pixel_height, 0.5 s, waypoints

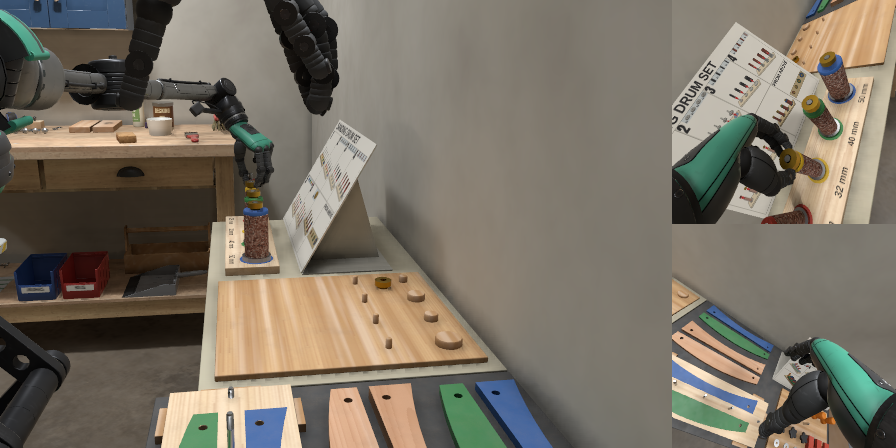R -72 31 419, 0 100 0, 99 0 12, 96, tips 15 -12 123, 21 106 124, 4 106 125, -13 107 122, -28 104 102. L -193 314 1471, 0 100 0, -85 0 52, 23, tips 12 -27 124, 23 -65 125, 6 -63 125, -10 -43 56, -22 -42 51. Base. Camera 445, 0 27 96, 100 -1 0

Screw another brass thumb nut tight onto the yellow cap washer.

R222091414500500500500t500500500 L251180132500493500506t500504500i499497500m500496500r500500500l500500500 B500500500
